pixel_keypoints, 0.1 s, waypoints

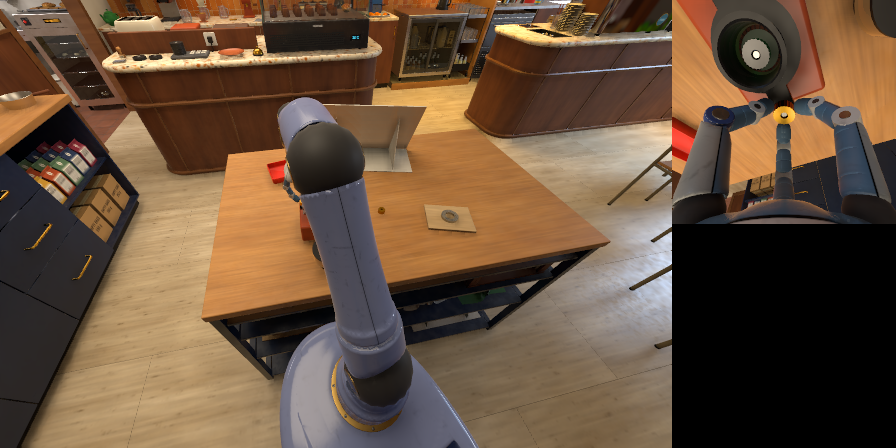R -100 -75 757, 0 67 74, -72 51 -47, 26, tips 0 -21 146, 18 11 146, -18 10 146. Base. Head -30 48. Camera 644, 0 -67 -74

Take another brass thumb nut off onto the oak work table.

R463414500476463484458462516t500499500i501500501m499501501 B500500500
